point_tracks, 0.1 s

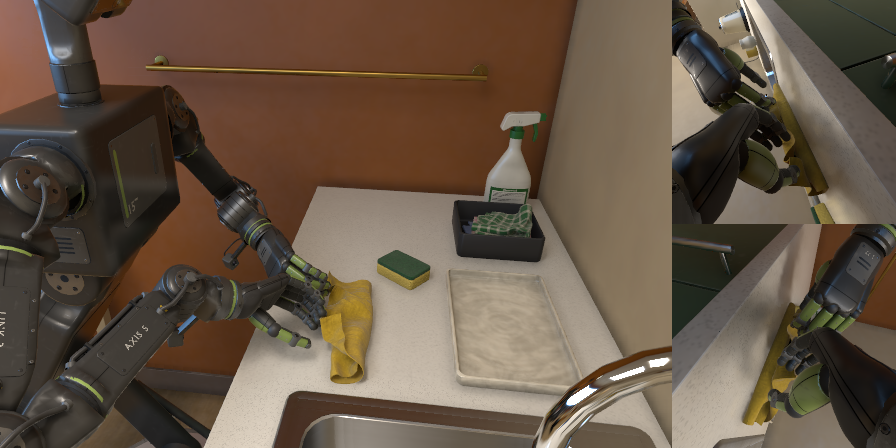R -45 174 816, 81 57 7, 23 -44 87, 34, tips 15 22 124, 21 71 125, 4 71 125, -13 72 122, -27 74 109. L -29 118 930, 89 42 16, 5 -46 89, 35, tips 15 -22 124, 21 -72 125, 4 -72 125, -13 -72 121, -28 -74 109. Base. Camera 1483, 0 -89 -46
0: (246.1, 288.3, 0.808)
1: (302.3, 340.7, 0.793)
2: (311.7, 319.8, 0.840)
3: (0.015, 0.022, 0.124)
4: (0.021, 0.071, 0.125)
5: (0.004, 0.071, 0.125)
6: (-0.013, 0.072, 0.122)
7: (-0.027, 0.074, 0.109)
10: (259.6, 260.5, 0.910)
11: (320.3, 278.4, 0.955)
12: (318.0, 295.3, 0.906)
13: (0.015, -0.022, 0.124)
14: (0.021, -0.072, 0.125)
15: (0.004, -0.072, 0.125)
16: (-0.013, -0.072, 0.121)
17: (-0.028, -0.074, 0.109)
base: (0.000, 0.000, 0.000)

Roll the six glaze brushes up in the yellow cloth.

0: (248.9, 281.6, 0.797)
1: (301.4, 339.1, 0.790)
2: (310.9, 318.1, 0.836)
6: (-0.013, 0.072, 0.121)
10: (257.6, 256.1, 0.910)
11: (317.4, 275.9, 0.956)
12: (314.9, 292.7, 0.907)
16: (-0.012, -0.072, 0.122)
